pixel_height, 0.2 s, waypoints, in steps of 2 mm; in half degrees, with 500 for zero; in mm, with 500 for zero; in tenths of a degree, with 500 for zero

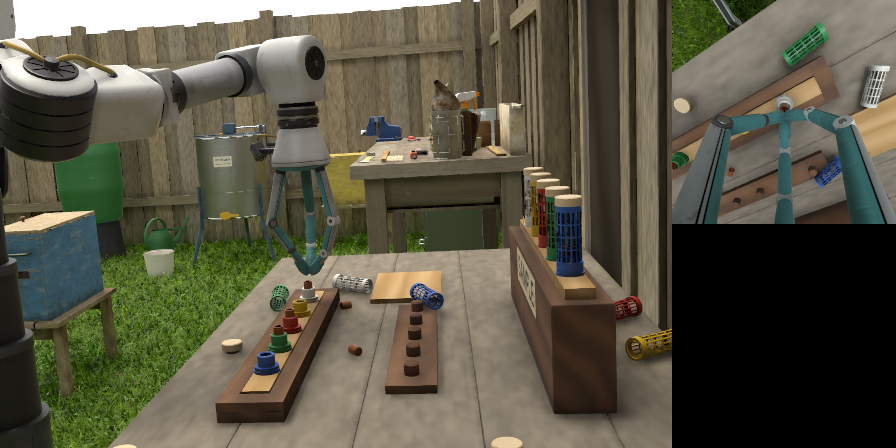R -56 242 1142, 0 100 0, 92 0 40, 0, tips 0 -4 200, 6 3 200, -4 4 200. Base. Camera 1119, -1 16 99, 100 7 0

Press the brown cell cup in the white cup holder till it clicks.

R306273433t500505497i494496497m507496497 B500500500
